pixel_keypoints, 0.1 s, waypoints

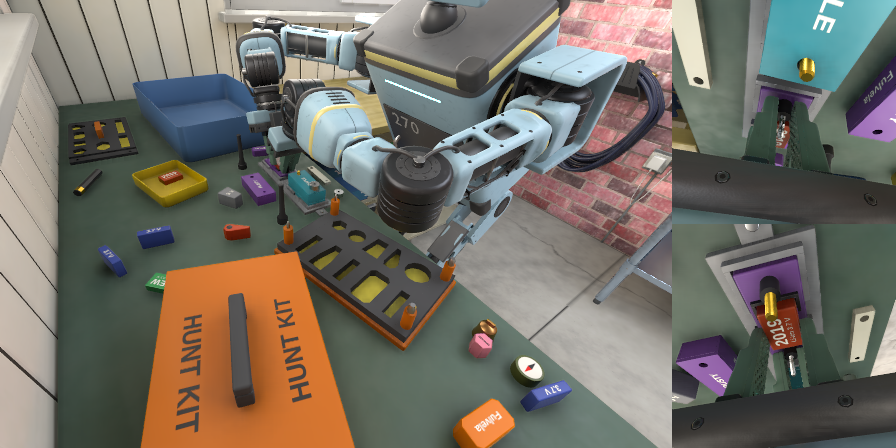R -144 -169 809, 13 92 36, 83 -30 47, 28. L -121 -143 785, -29 50 82, -83 30 -48, 12. Base. Camera 419, 7 -78 -62

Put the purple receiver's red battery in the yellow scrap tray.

R434320489440396498447393482 L460363504448416507455414500 B500500500
